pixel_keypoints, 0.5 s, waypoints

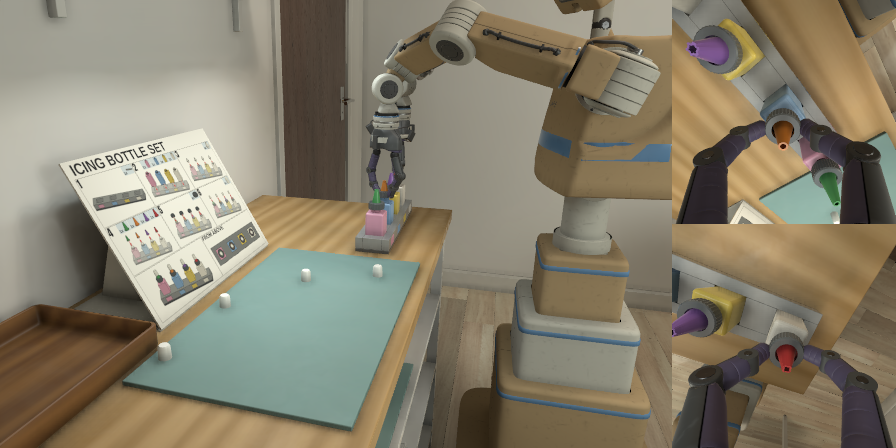R 164 -132 1431, 0 95 30, -5 -30 95, 28, tips 0 -20 145, 0 25 146. L 116 -80 1272, 0 95 30, 62 24 -75, 28, tips 0 22 145, 0 -23 146. Base. Camera 425, 0 -95 -30

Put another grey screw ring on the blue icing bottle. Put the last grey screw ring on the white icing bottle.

R561359500555427511564425491t500518493i500471489 L549374500545451503549447498t500481492i500529488 B500500500
